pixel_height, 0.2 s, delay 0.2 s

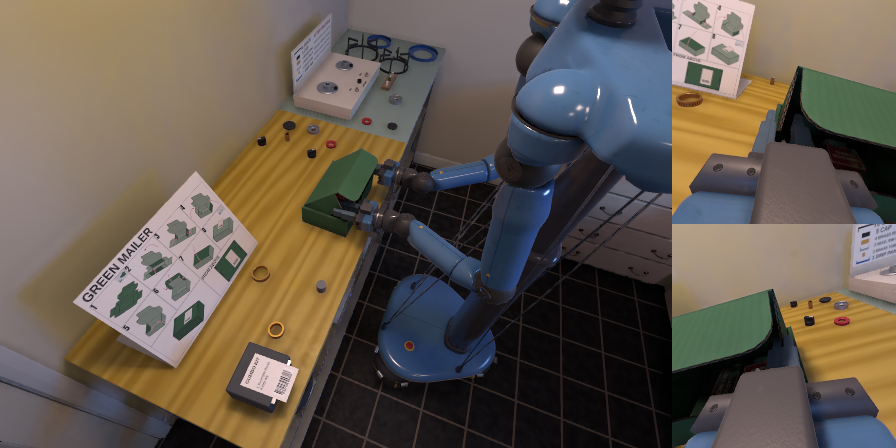R 129 879 964, -89 8 45, 46 6 89, 2. L 35 879 753, -93 8 35, 34 -6 94, 24. Base. Camera 1003, 2 79 62, 100 -3 0

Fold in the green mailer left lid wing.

R363165125500500501498 L347212128495506493504 B500500500
